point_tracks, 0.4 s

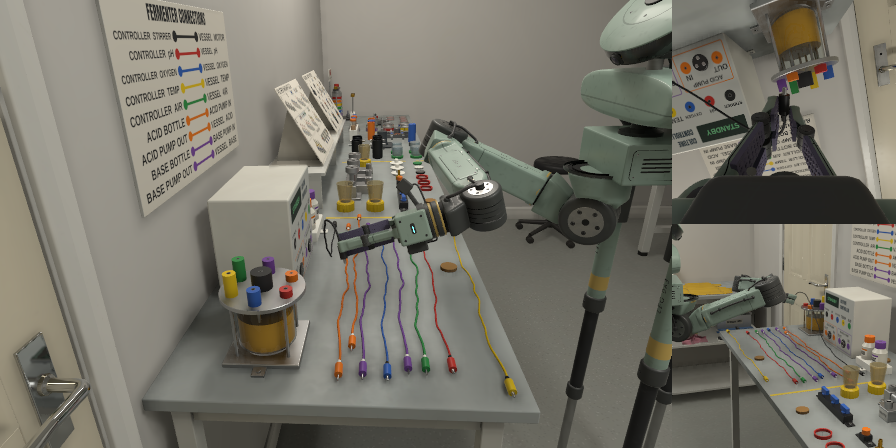R 23 36 822, -94 28 19, -16 11 -98, 13. Base. Camera 528, -4 -93 -37
0: (411.9, 224.7, 0.800)
1: (349.1, 241.6, 0.839)
2: (346.6, 244.4, 0.806)
base: (0.000, 0.000, 0.000)

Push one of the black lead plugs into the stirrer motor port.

0: (370.8, 234.5, 0.758)
1: (301.7, 236.9, 0.782)
2: (299.9, 241.7, 0.764)
